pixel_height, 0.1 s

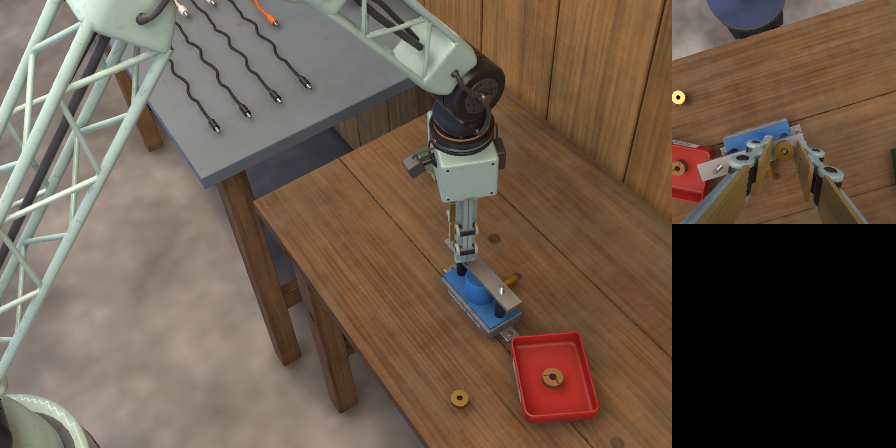R 83 1018 805, 0 100 0, -9 0 100, 35. Camera 1140, -9 76 64, 99 12 0

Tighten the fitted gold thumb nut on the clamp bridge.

R460239122500458500500
